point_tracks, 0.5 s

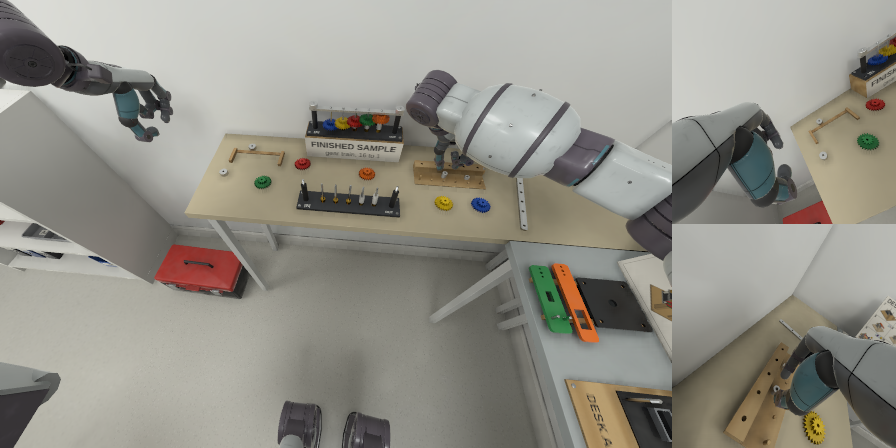R 329 -173 729, 4 51 86, 100 -2 -4, 10, tips 21 36 154, 23 80 155, 8 54 93. L -408 -223 583, -1 53 85, -10 84 -53, 18, tips 24 -31 133, 26 -85 136, 9 -54 93. Base. Camera 576, 0 -54 -84
0: (464.4, 129.6, 0.625)
1: (442.5, 163.9, 0.729)
2: (453.1, 163.6, 0.728)
3: (0.021, 0.036, 0.154)
4: (0.023, 0.080, 0.155)
5: (0.008, 0.054, 0.093)
10: (123.2, 74.0, 0.481)
11: (155.9, 132.7, 0.573)
12: (163.5, 122.3, 0.593)
13: (0.024, -0.031, 0.133)
14: (0.026, -0.085, 0.136)
15: (0.009, -0.054, 0.093)
base: (0.000, 0.000, 0.000)

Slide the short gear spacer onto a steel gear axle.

0: (463.0, 133.2, 0.635)
1: (441.6, 166.5, 0.739)
2: (452.1, 166.2, 0.738)
3: (0.021, 0.036, 0.153)
10: (122.9, 73.9, 0.481)
11: (155.7, 132.6, 0.572)
12: (163.3, 122.2, 0.592)
13: (0.024, -0.032, 0.132)
15: (0.008, -0.054, 0.093)
